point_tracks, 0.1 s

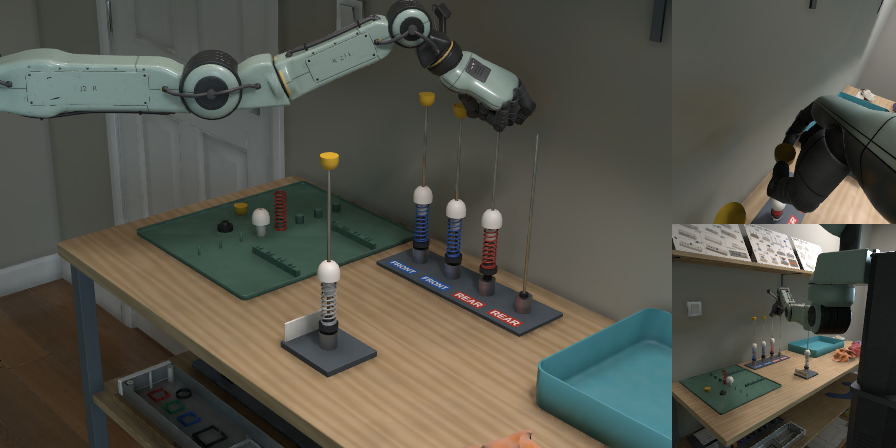R 290 -180 1903, 23 62 75, 88 20 -44, 11, tips 23 35 128, 25 76 130, 8 54 76, -13 51 68. Base. Camera 947, 1 -92 -40
0: (490.1, 72.6, 1.813)
1: (490.3, 120.2, 1.910)
2: (507.0, 123.0, 1.896)
3: (0.023, 0.035, 0.128)
4: (0.025, 0.076, 0.130)
5: (0.008, 0.054, 0.076)
6: (-0.013, 0.051, 0.068)
base: (0.000, 0.000, 0.000)

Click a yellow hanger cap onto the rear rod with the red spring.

0: (490.0, 76.2, 1.815)
1: (493.2, 124.1, 1.910)
2: (503.8, 125.9, 1.901)
3: (0.025, 0.051, 0.121)
4: (0.027, 0.059, 0.122)
5: (0.008, 0.053, 0.077)
